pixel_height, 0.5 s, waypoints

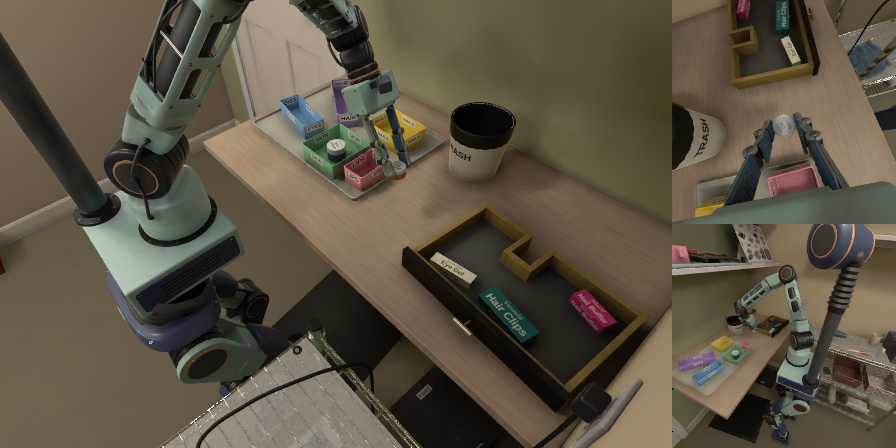R 91 580 712, 32 86 -39, -77 0 -63, 36. Base. Camera 712, -5 73 68, 100 7 0

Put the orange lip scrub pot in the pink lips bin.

R367145108501495501493 B500500500
